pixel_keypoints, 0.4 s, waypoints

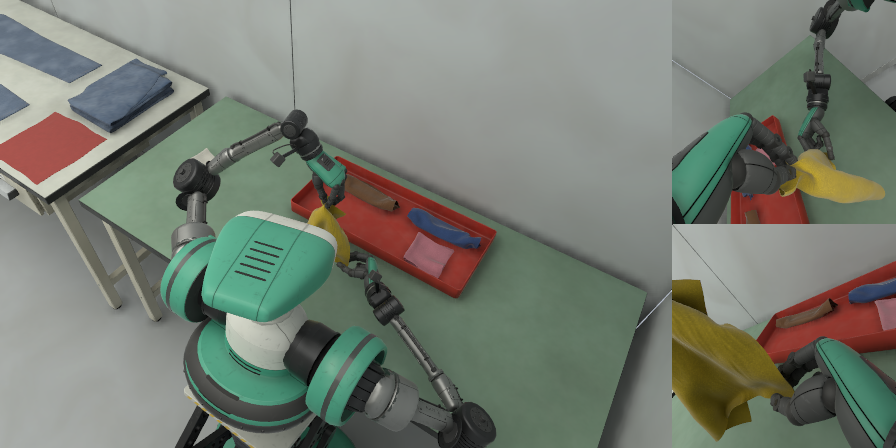R 20 108 1441, -83 -17 53, 50 -65 57, 5, tips 15 36 124, 23 58 125, 6 54 125, -10 40 66, -21 39 60. L -22 -58 1315, -3 66 75, -87 -39 31, 0, tips 15 -41 125, 23 -52 126, 7 -52 125, -10 -43 56, -22 -42 51. Base. Camera 1274, 3 -65 -76

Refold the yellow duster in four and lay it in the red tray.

R543569500505558502507553498t500507500i500493500m500493500r500500499l500500500 L491414500t506459476i495520490m497519489r500500500l501501500 B500500500
